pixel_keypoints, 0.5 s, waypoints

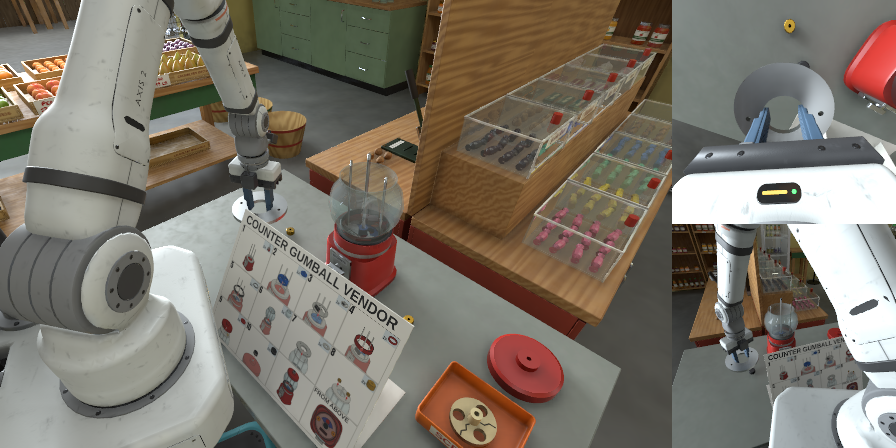R -189 -45 905, -3 78 63, 97 18 -18, 40. Base. Camera 722, 2 -78 -63

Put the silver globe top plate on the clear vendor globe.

R440337430432407442457417429 B500500500
